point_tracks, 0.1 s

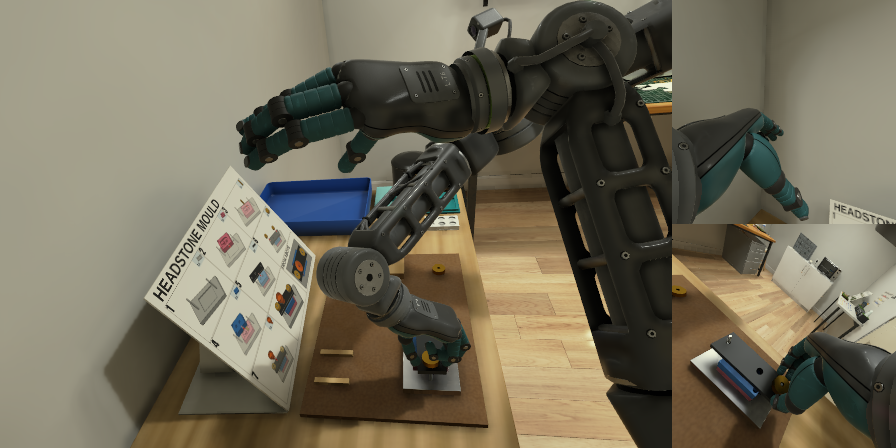R 147 206 646, 12 84 53, 99 -14 -1, 31, tips 15 24 125, 24 70 125, 6 70 125, -10 40 66. L -27 -67 373, -70 42 58, 67 11 73, 96, tips 15 12 123, 21 -106 124, 4 -106 125, -13 -107 122. Camera 1435, -13 -84 -53
0: (429.6, 298.1, 0.582)
1: (413.3, 357.6, 0.646)
2: (445.7, 353.2, 0.646)
3: (0.015, 0.024, 0.125)
4: (0.024, 0.070, 0.125)
5: (0.006, 0.070, 0.125)
6: (-0.010, 0.040, 0.066)
10: (412.6, 61.5, 0.303)
11: (346.8, 162.0, 0.415)
12: (251.5, 130.2, 0.330)
13: (0.015, 0.012, 0.123)
14: (0.021, -0.106, 0.124)
15: (0.004, -0.106, 0.125)
16: (-0.013, -0.107, 0.122)

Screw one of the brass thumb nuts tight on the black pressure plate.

0: (429.6, 298.2, 0.582)
1: (416.8, 357.1, 0.646)
2: (442.2, 353.7, 0.646)
3: (0.015, 0.031, 0.124)
4: (0.024, 0.065, 0.125)
5: (0.006, 0.064, 0.125)
6: (-0.010, 0.040, 0.065)
10: (412.6, 61.5, 0.303)
11: (346.8, 162.0, 0.415)
12: (251.6, 130.2, 0.330)
